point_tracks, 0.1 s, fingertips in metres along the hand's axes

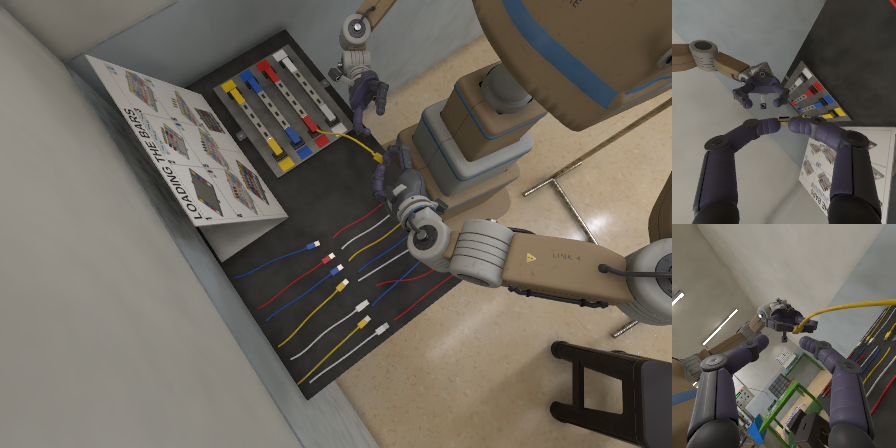R 76 -212 737, 12 76 -64, -46 61 64, 35, tips 0 -26 146, 0 26 147. L 90 -125 704, -26 -67 70, -37 73 57, 7, tips 0 13 130, 0 -11 131. Base. Camera 860, 0 -25 -97
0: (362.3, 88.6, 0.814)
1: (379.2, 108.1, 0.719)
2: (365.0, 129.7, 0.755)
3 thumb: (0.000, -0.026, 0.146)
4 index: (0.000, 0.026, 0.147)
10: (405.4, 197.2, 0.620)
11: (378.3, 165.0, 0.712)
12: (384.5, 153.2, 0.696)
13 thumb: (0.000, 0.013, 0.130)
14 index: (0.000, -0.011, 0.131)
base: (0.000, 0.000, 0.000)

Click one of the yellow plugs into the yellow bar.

0: (363.4, 93.0, 0.806)
1: (380.6, 113.5, 0.711)
2: (366.1, 135.1, 0.747)
10: (400.1, 183.1, 0.632)
11: (379.9, 144.7, 0.713)
12: (385.3, 136.8, 0.700)
13 thumb: (0.000, 0.001, 0.123)
14 index: (0.000, 0.007, 0.119)
